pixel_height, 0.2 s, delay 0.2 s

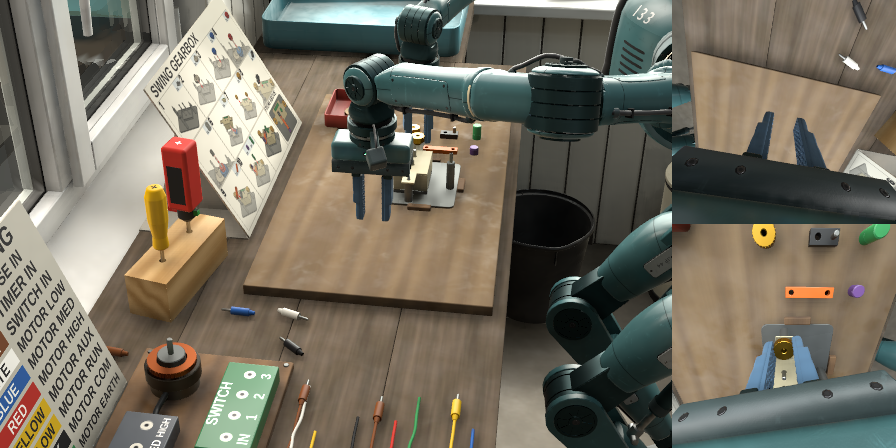R 123 893 1697, 0 100 0, 100 0 5, 22. L 35 831 1347, 1 100 0, -98 1 19, 27. Base. Camera 973, -1 54 84, 100 2 0

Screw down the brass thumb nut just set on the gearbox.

R417135080500513500478 L372210142500500500500 B500500500
